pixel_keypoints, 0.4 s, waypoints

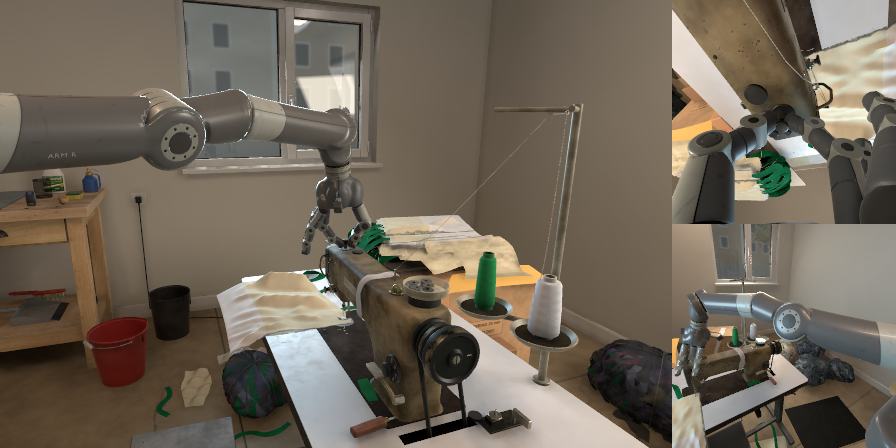R 21 40 1083, 10 87 48, -99 4 13, 5, tips 0 -19 176, 30 94 176, 0 10 177, -30 100 175. Camera 1302, 1 -97 -24

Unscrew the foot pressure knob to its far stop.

R504457499511520503504522498t500513495i500501500m500483492r500500500
